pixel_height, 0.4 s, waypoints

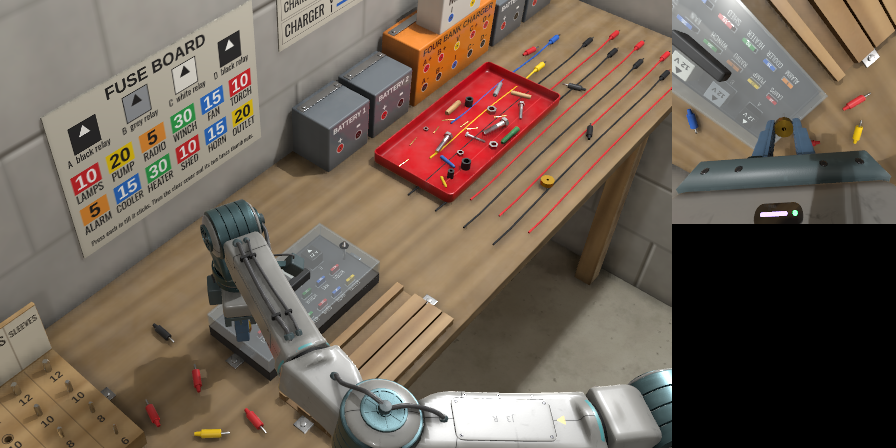R -137 1077 809, 0 100 0, 14 0 -99, 24. Base. Camera 1150, 1 72 69, 100 -1 0

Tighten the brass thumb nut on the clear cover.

R242325072500600499476 B500500500
